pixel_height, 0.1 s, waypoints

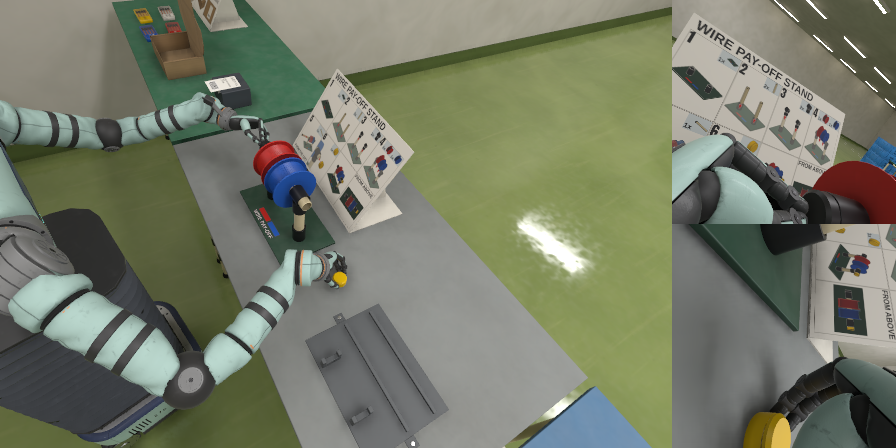R 85 817 471, 50 86 -13, 27 0 96, 32, tips 13 14 104, 18 58 105, 3 58 106. L -146 652 796, 50 18 -85, -86 0 -51, 0, tips 12 -33 104, 18 -40 105, 4 -40 105. Base. Camera 833, 7 78 62, 100 -9 0

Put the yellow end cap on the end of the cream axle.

R338268050500500500485t501513498i500492498m500494499 L261140181500500500500t501497499i500499500m500501500 B500501500
